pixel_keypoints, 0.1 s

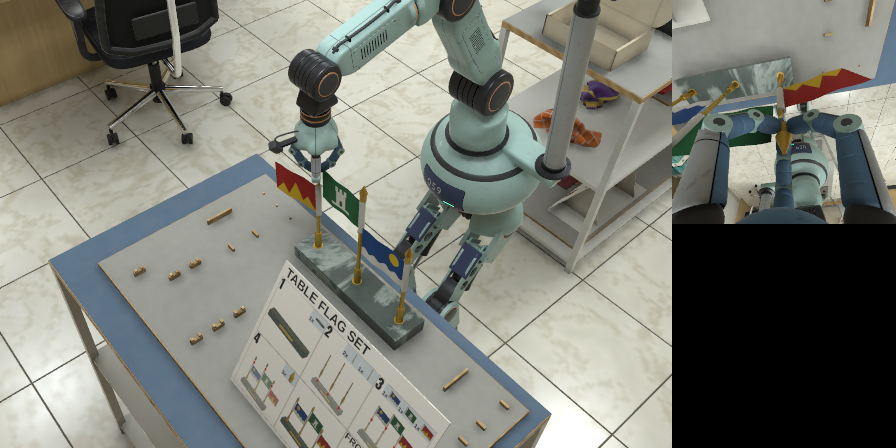R -40 -106 1492, -1 65 76, -1 -76 65, 8, tips 0 -12 131, 10 6 132, -11 6 132. Base. Camera 2137, 2 -68 -73

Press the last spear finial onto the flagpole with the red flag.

R479358500480427502480417498t500512491i482490484m518490485
